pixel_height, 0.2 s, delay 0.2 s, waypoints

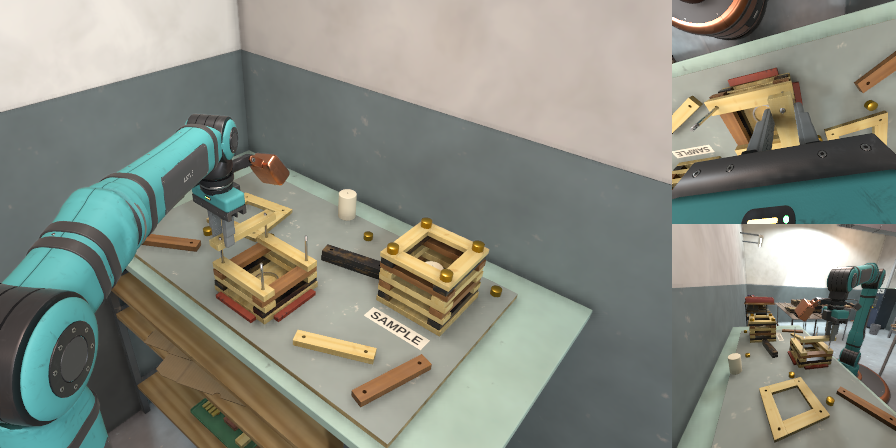R -219 637 872, 0 100 0, -76 0 65, 28. Base. Camera 789, 1 57 82, 100 -2 0

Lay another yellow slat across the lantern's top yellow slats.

R224248121500500500494
